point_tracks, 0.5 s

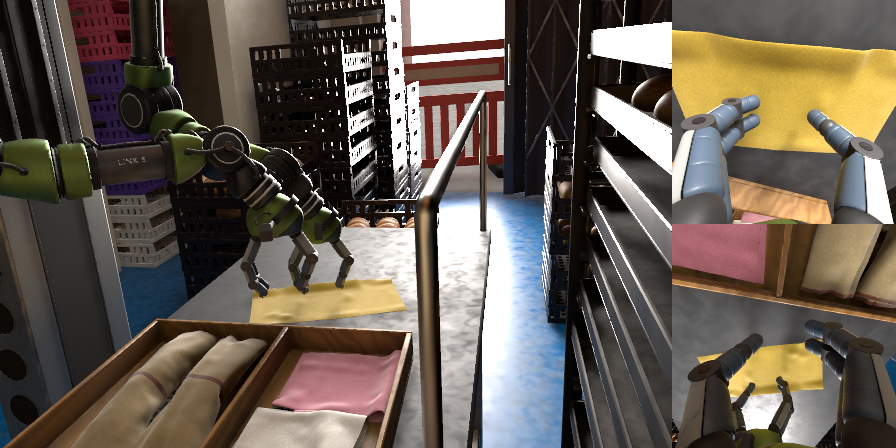R -90 100 941, 7 96 29, -100 7 1, 46, tips 0 -32 146, 12 31 146, -12 31 146. L -28 116 1120, 6 96 29, 100 -8 5, 52, tips 0 35 146, 12 -34 147, -12 -34 147. Base. Camera 470, -8 -95 -29
0: (273.4, 213.7, 0.907)
1: (300.6, 281.4, 0.941)
2: (261.2, 284.3, 0.941)
3: (0.000, -0.032, 0.146)
4: (0.012, 0.031, 0.146)
5: (-0.012, 0.031, 0.146)
10: (316.4, 223.5, 1.085)
11: (339.0, 279.8, 1.122)
12: (302.7, 282.9, 1.118)
13: (0.000, 0.035, 0.146)
14: (0.012, -0.034, 0.147)
15: (-0.012, -0.034, 0.147)
base: (0.000, 0.000, 0.000)

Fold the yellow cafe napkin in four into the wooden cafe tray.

0: (297.3, 213.8, 0.961)
1: (322.2, 277.6, 0.996)
2: (284.7, 280.9, 0.993)
10: (314.5, 216.5, 1.105)
11: (334.2, 272.2, 1.141)
12: (303.3, 275.0, 1.137)
13: (0.000, 0.028, 0.145)
14: (0.012, -0.029, 0.146)
15: (-0.012, -0.029, 0.146)
